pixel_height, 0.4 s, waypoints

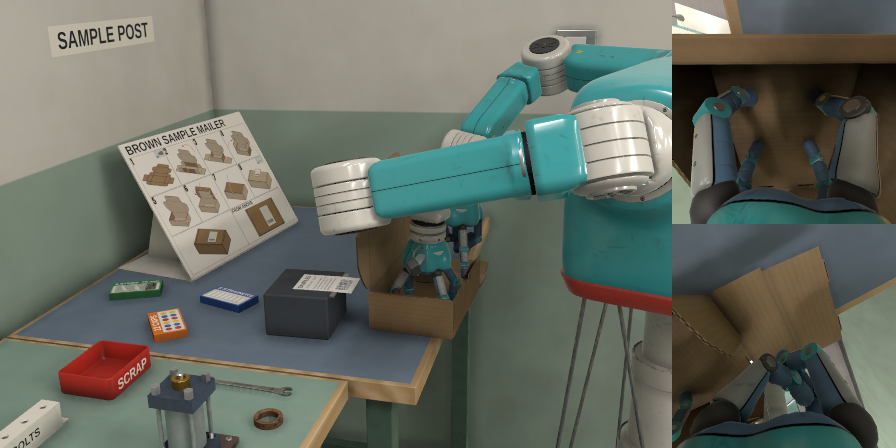R 215 507 1399, -3 98 20, 100 3 1, 0, tips 0 25 79, -12 0 94, 0 -1 108, -98 0 107. L 132 538 1216, -4 100 1, -91 -3 -41, 76, tips 0 45 123, 45 0 123, 0 -45 123, -45 0 123. Base. Camera 554, -1 30 95, 100 4 0

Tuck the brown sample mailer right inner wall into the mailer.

R464238056510534503500t500499506i494500488m500489488r498500498 L423315001501500503501t500500500i504500502m500499501r500500500 B500500500
